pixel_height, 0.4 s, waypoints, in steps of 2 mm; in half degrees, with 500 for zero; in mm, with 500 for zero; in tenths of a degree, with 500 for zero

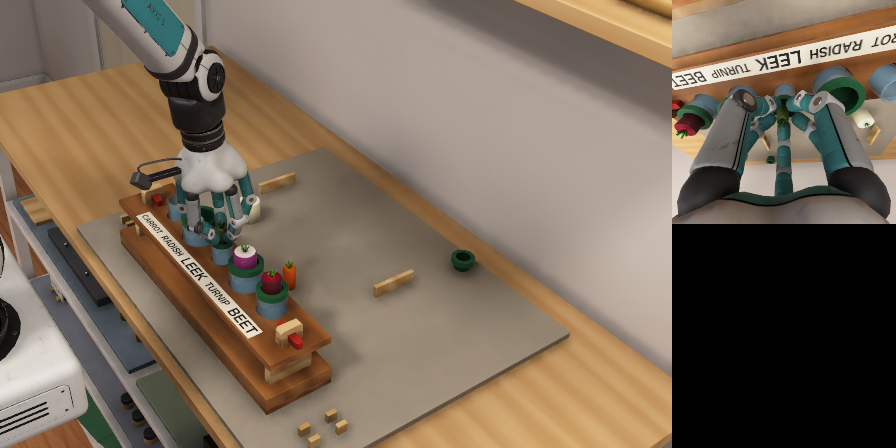R -143 721 997, 11 99 1, 48 -6 88, 21, tips 0 -19 146, 18 -6 146, 11 14 146, -11 15 146, -18 -6 146. Base. Camera 1729, 2 58 82, 100 -4 0

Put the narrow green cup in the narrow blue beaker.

R221219511500500500514t500492500i509497500m506508501r495507500l491498500 B500500500
